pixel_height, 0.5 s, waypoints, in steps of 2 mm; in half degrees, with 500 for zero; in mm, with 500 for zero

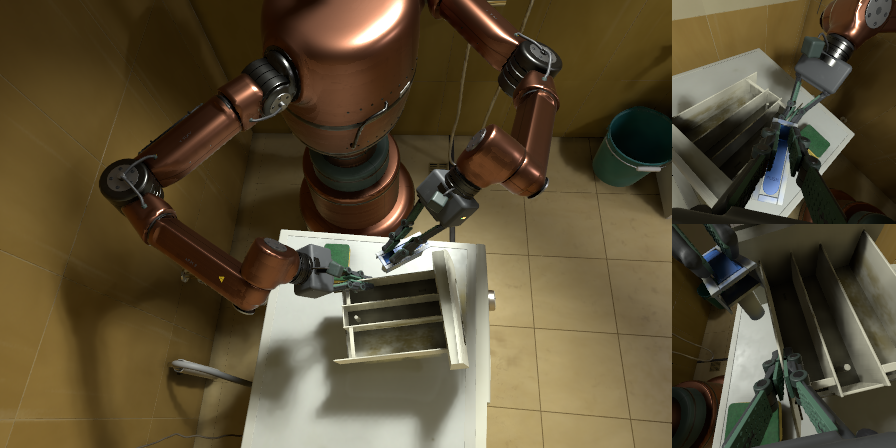R -44 978 275, 64 77 4, 7 -1 -100, 2. L 27 857 308, -62 68 -38, -51 2 86, 15. Camera 1954, -10 91 39, 99 11 0

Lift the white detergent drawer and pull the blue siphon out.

R358313461499521490498 L397264481487479521485
